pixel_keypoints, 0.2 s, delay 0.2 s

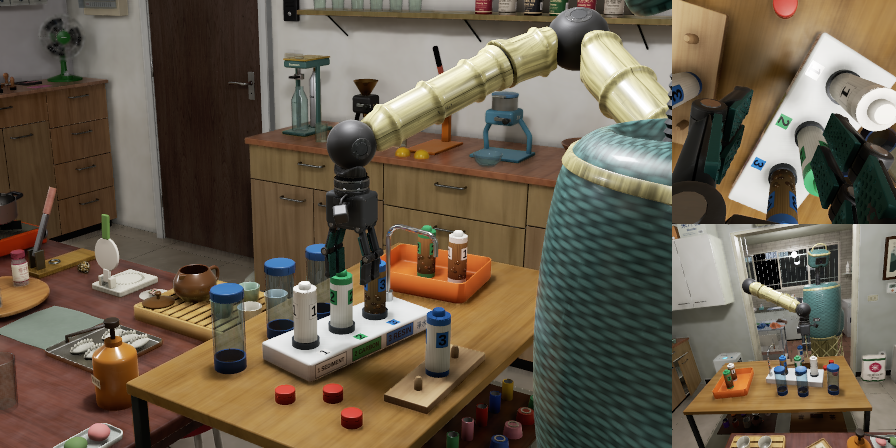R 30 83 1524, 1 96 29, -84 -15 53, 62. Base. Camera 1616, -1 -96 -29

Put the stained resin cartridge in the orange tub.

R530436556548531556512521555 B500500500
